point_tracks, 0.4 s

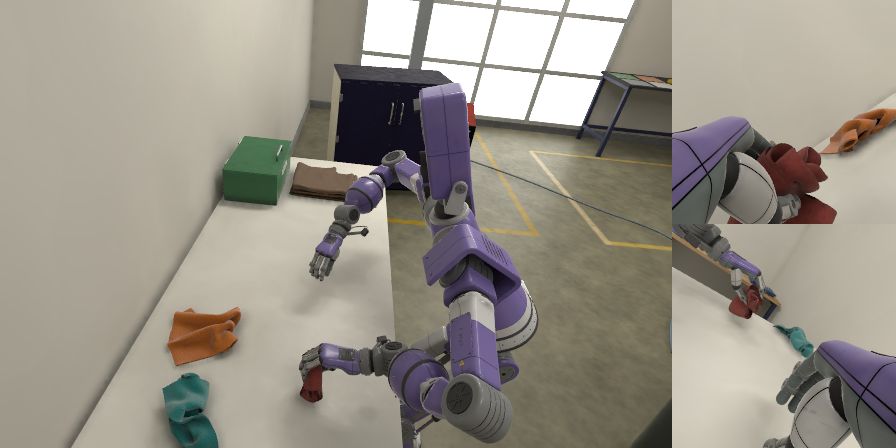R -40 169 1407, -25 94 25, -41 13 -90, 36, tips 15 21 124, 21 72 125, 4 72 125, -13 72 122. L -65 373 1082, -69 59 42, 72 60 34, 9, tips 18 -39 122, 23 -65 126, 4 -63 126, -12 -59 122. Base. Camera 991, 9 -83 -54
0: (331.8, 240.2, 1.377)
1: (326.6, 271.6, 1.432)
2: (319.3, 275.6, 1.382)
3: (0.015, 0.021, 0.124)
4: (0.021, 0.072, 0.125)
5: (0.004, 0.072, 0.125)
6: (-0.013, 0.072, 0.122)
10: (342.0, 346.6, 1.031)
11: (313.8, 371.1, 1.087)
12: (305.2, 365.6, 1.077)
13: (0.018, -0.039, 0.122)
14: (0.023, -0.065, 0.126)
15: (0.004, -0.063, 0.126)
16: (-0.012, -0.059, 0.122)
base: (0.000, 0.000, 0.000)

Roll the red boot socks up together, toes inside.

0: (331.8, 240.2, 1.377)
1: (326.6, 271.6, 1.432)
2: (319.2, 275.6, 1.381)
4: (0.020, 0.073, 0.126)
10: (353.4, 352.7, 1.041)
11: (322.8, 375.4, 1.094)
12: (317.2, 371.7, 1.087)
13: (0.019, -0.067, 0.108)
14: (0.020, -0.043, 0.118)
15: (0.004, -0.049, 0.120)
16: (-0.012, -0.056, 0.121)
